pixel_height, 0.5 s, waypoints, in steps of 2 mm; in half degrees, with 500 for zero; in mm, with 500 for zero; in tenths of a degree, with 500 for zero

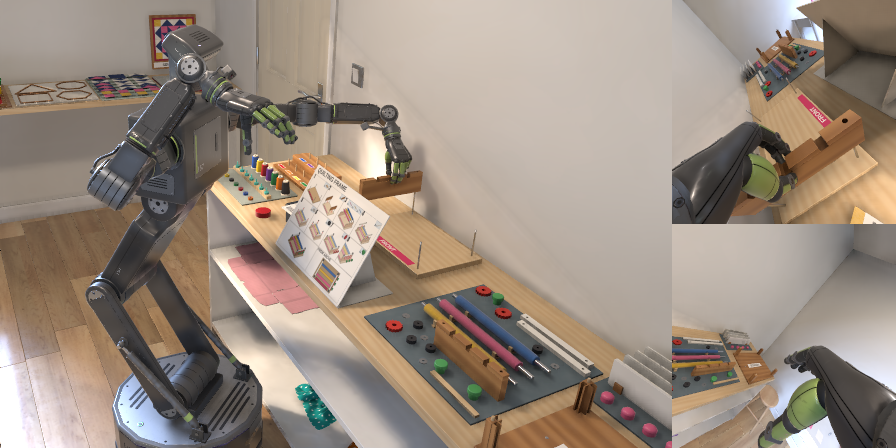R -116 491 1380, 39 91 -17, 84 -43 -34, 96, tips 15 -12 123, 21 106 124, 4 106 125, -13 107 122, -28 104 102. L 247 879 2172, -3 100 -3, -44 1 90, 16, tips 16 -30 124, 24 -61 125, 6 -60 125, -10 -43 56, -22 -41 51. Base. Camera 1857, 3 44 90, 100 -6 0

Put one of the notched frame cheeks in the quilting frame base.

R268143683 L391187471500500500485t500488497i500503499m500507497r500500500l500500500 B500500500
